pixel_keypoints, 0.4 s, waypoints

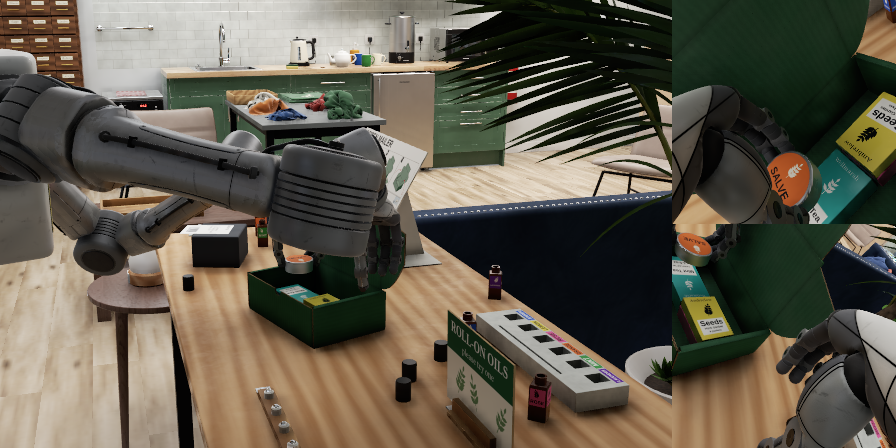R 53 79 1286, 1 96 26, 37 -25 90, 63, tips 12 11 134, 25 91 136, 7 90 136, -12 91 131. L -70 67 1545, 0 97 26, -95 8 -31, 48, tips 13 -17 134, 25 -81 135, 7 -82 136, -11 -75 132. Base. Camera 571, -1 -97 -26

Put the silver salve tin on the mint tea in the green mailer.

R532464500523584500540561500t500500500i500500500m500500500r500500500 L462494507450586508477581505t501482497i499510498m500507499 B500500500
